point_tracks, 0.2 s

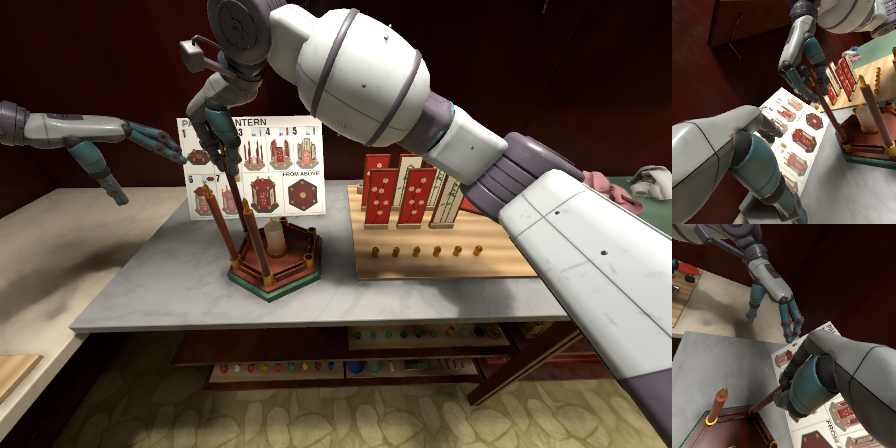R -226 -124 465, -2 79 62, -86 -33 39, 2, tips 22 42 153, 24 73 155, 9 56 79. L -408 -105 492, 24 57 79, -65 70 -31, 119, tips 22 14 152, 30 -130 154, 6 -130 154. Base. Head -1 39. Camera 433, 0 -78 -63
0: (207.1, 98.2, 0.392)
1: (229.6, 164.7, 0.461)
2: (222.6, 162.3, 0.470)
3: (0.022, 0.042, 0.153)
4: (0.024, 0.073, 0.155)
5: (0.009, 0.056, 0.079)
10: (89.0, 125.7, 0.397)
11: (119.3, 196.3, 0.471)
12: (176.6, 156.2, 0.513)
13: (0.022, 0.014, 0.152)
14: (0.030, -0.130, 0.154)
15: (0.006, -0.130, 0.154)
base: (0.000, 0.000, 0.000)
head: (-0.024, 0.676)

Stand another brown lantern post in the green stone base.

0: (207.7, 99.2, 0.393)
1: (229.8, 165.3, 0.462)
2: (223.4, 163.1, 0.470)
3: (0.024, 0.055, 0.149)
4: (0.026, 0.061, 0.151)
5: (0.009, 0.056, 0.078)
10: (89.1, 125.8, 0.398)
11: (119.3, 196.4, 0.471)
12: (176.5, 156.4, 0.514)
